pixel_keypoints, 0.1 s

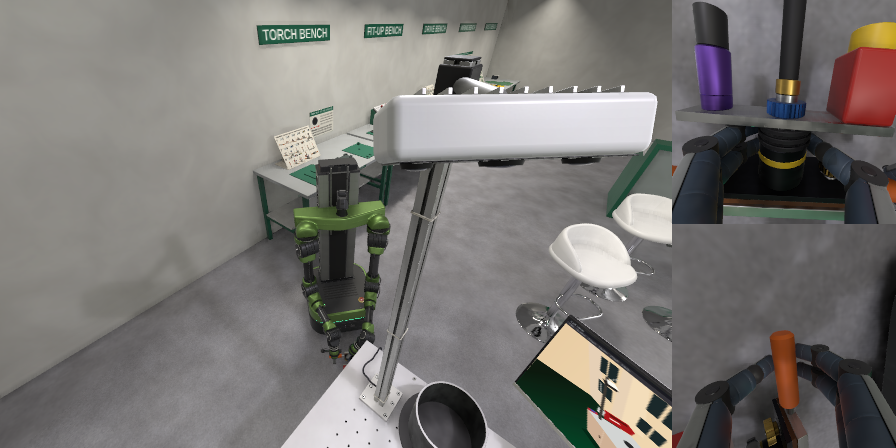R -12 877 1856, 0 63 78, -6 -77 63, 16, tips 0 -16 144, 12 17 146, -12 17 146. L 127 898 1819, 2 89 46, -100 4 -3, 39, tips 0 28 144, 12 -29 147, -12 -28 146. Base. Camera 1866, 1 -81 -59

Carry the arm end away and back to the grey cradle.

R497688500497698504497693497t500530482i500475489m500473488 L519684498515703497522704497t500469486i500526491m500527491 B500500500
